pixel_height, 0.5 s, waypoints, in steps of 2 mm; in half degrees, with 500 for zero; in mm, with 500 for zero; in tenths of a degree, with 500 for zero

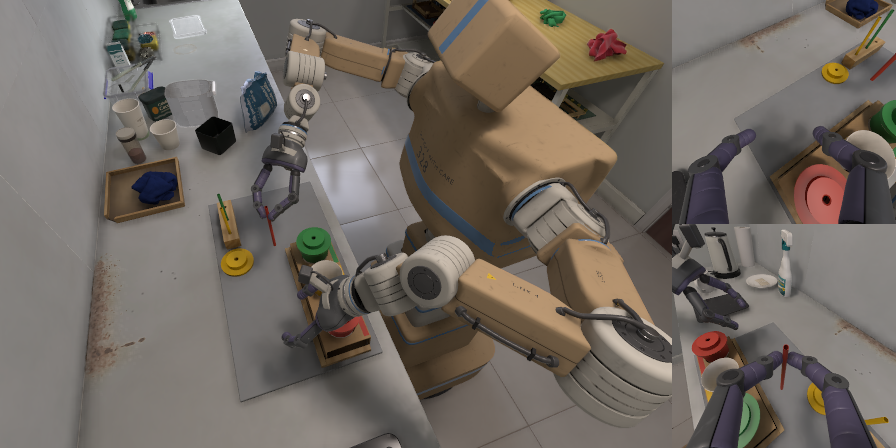R -134 548 483, -27 51 -82, -95 -1 30, 2, tips 0 -9 146, 0 10 147. L -72 609 293, -64 75 17, 25 0 97, 66, tips 0 42 146, 0 -41 146. Base. Camera 1614, 0 77 64, 100 0 0

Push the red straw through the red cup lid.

R316252542500470501498t500505498i500494498 L251326504502487506501t500500500i500500500 B500500500
